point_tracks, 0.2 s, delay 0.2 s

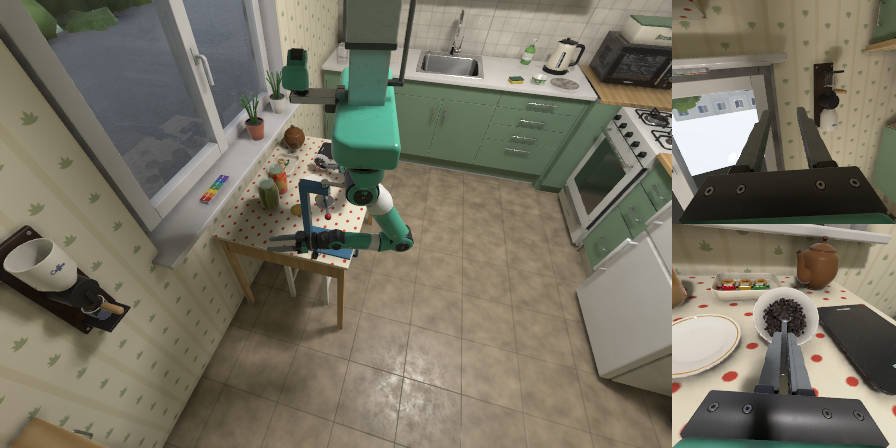R -44 -354 1825, -78 -16 61, 56 -62 55, 8. L -241 76 1124, -99 8 7, 1 75 -67, 38. Base. Camera 1174, 0 -67 -75
0: (343.4, 165.7, 1.752)
1: (326.4, 166.0, 1.817)
2: (329.0, 163.7, 1.833)
10: (302.2, 240.9, 1.115)
11: (269.6, 249.4, 1.104)
12: (271.7, 237.2, 1.143)
base: (0.000, 0.000, 0.000)

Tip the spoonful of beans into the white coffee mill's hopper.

0: (343.6, 166.7, 1.758)
1: (326.5, 165.2, 1.819)
2: (328.4, 163.5, 1.830)
